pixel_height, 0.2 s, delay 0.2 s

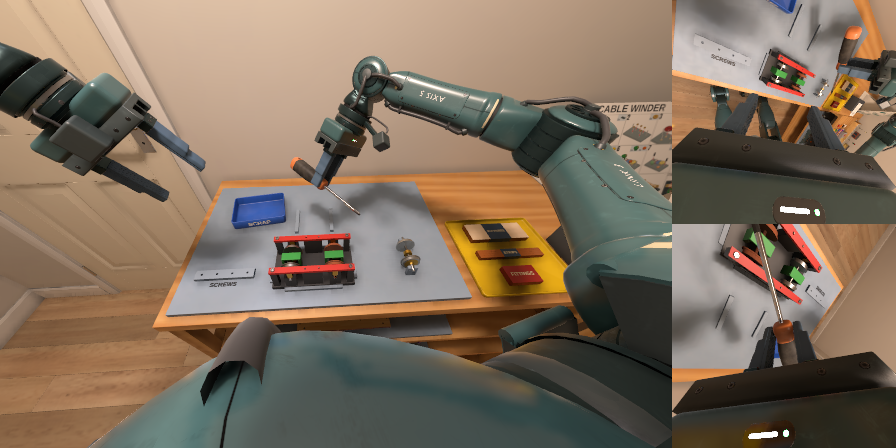R -31 295 408, -47 84 -26, -50 -50 -71, 26. L -238 197 279, 48 86 16, 82 -50 27, 70. Base. Head -18 47. Camera 498, 0 73 68, 100 0 0

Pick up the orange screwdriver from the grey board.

R283191231530423553474 L191166320504501485500 B500500500 E501500
